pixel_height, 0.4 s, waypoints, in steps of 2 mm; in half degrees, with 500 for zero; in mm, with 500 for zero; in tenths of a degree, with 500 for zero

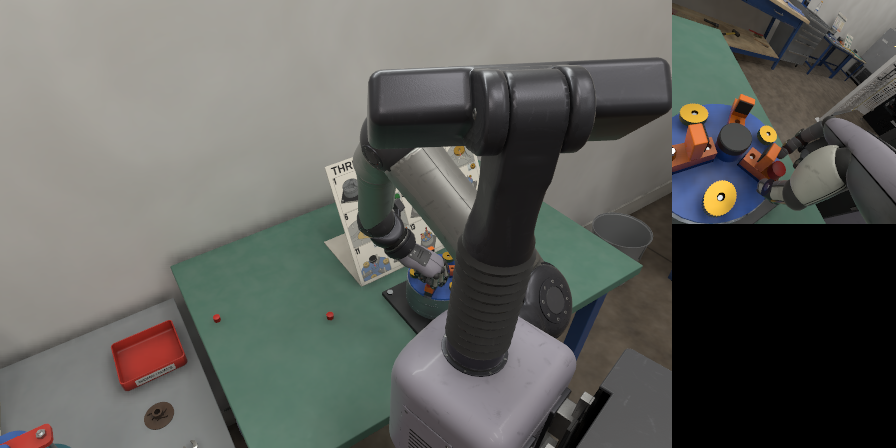R 157 740 693, 14 97 20, 86 -2 -50, 16, tips 12 19 105, 13 60 106, 5 36 58, -8 34 53. Base. Camera 1721, -3 64 77, 100 5 0

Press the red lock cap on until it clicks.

R430276494500500500501t500499500i499500500m500501504r500500503 B500500500
